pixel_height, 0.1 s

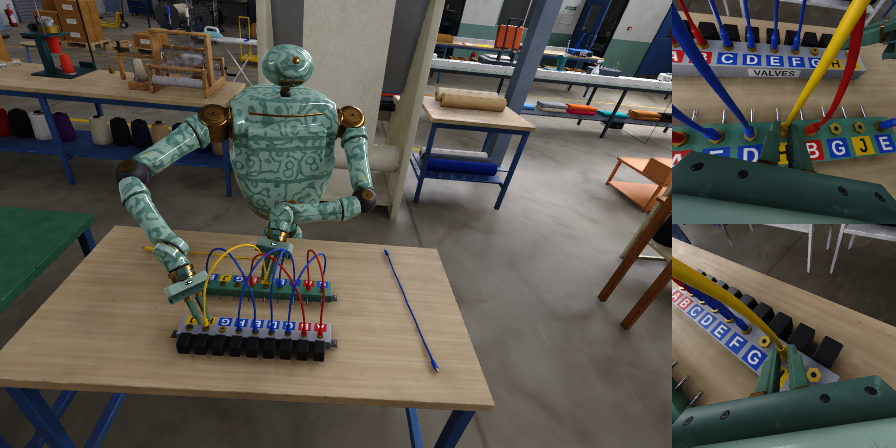R -298 800 669, 49 71 -51, -71 -1 -71, 12. L -153 800 850, -17 72 -67, -97 1 26, 12. Base. Camera 870, 5 56 83, 100 -9 0

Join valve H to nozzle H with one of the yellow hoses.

R203319065500500500489 L266277065500500500489 B500500500
